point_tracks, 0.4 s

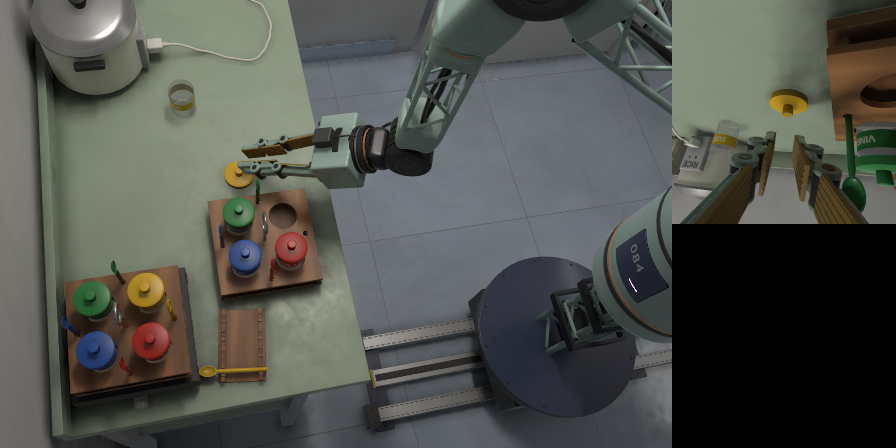R -167 -131 1320, -89 3 45, -18 90 -40, 25. Camera 1267, 12 -38 -92
0: (303.7, 153.8, 1.265)
1: (254.5, 148.8, 1.328)
2: (249.5, 167.9, 1.311)

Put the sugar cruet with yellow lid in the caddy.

0: (302.2, 155.5, 1.270)
1: (253.3, 150.2, 1.333)
2: (248.3, 169.3, 1.316)
